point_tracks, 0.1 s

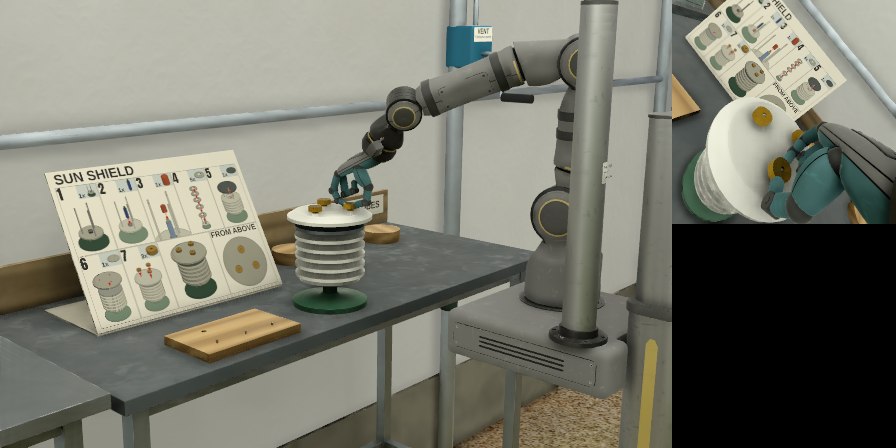R 28 -29 1617, 1 98 21, -80 -12 59, 11, tips 15 23 90, 14 55 92, 6 38 53. Base. Camera 1355, 0 -98 -22
0: (350.0, 142.9, 1.592)
1: (356.9, 208.1, 1.608)
2: (343.5, 206.3, 1.626)
3: (0.015, 0.023, 0.090)
4: (0.014, 0.055, 0.092)
5: (0.006, 0.038, 0.053)
base: (0.000, 0.000, 0.000)

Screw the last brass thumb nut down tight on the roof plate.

0: (351.2, 143.3, 1.591)
1: (353.2, 208.4, 1.607)
2: (348.9, 206.5, 1.625)
3: (0.015, 0.028, 0.088)
4: (0.016, 0.047, 0.088)
